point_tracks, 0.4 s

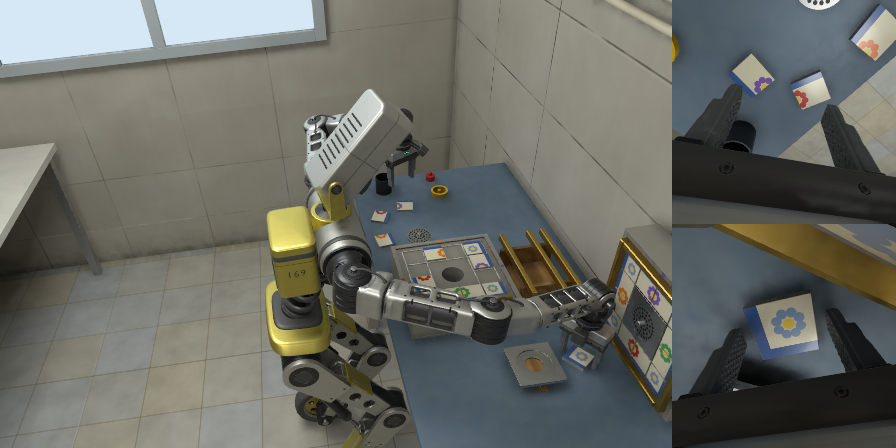R 608 327 1377, 7 79 60, 68 41 -61, 74. L 215 -151 1808, 7 79 61, -83 39 -40, 74. Base. Camera 1161, -8 -79 -61
0: (588.0, 320.7, 1.304)
1: (560.6, 343.4, 1.406)
2: (596.4, 364.2, 1.348)
10: (400.3, 145.3, 1.735)
11: (389.1, 182.3, 1.789)
12: (411.4, 172.1, 1.827)
base: (0.000, 0.000, 0.000)

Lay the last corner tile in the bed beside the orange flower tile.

0: (588.0, 320.7, 1.304)
1: (566.0, 346.5, 1.397)
2: (590.7, 360.9, 1.357)
